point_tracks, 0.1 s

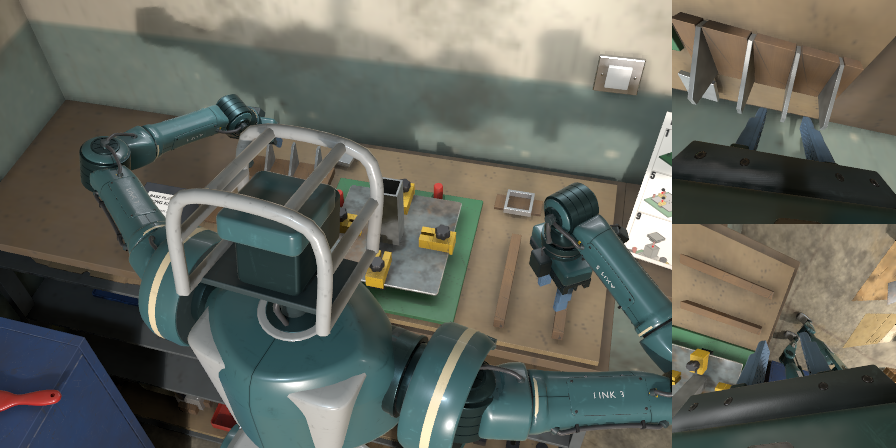R 361 112 1260, 9 65 76, 29 71 -64, 44. L -159 -191 1731, 24 16 96, -95 -17 26, 48. Base. Camera 1280, -9 -65 -76
0: (561.6, 245.2, 1.169)
1: (542.5, 275.9, 1.280)
2: (560.9, 305.3, 1.239)
10: (247.2, 124.6, 1.616)
11: (251.9, 137.3, 1.740)
12: (279.3, 141.4, 1.722)
base: (0.000, 0.000, 0.000)

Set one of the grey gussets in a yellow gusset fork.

10: (247.2, 124.6, 1.616)
11: (256.7, 138.0, 1.737)
12: (274.4, 140.6, 1.725)
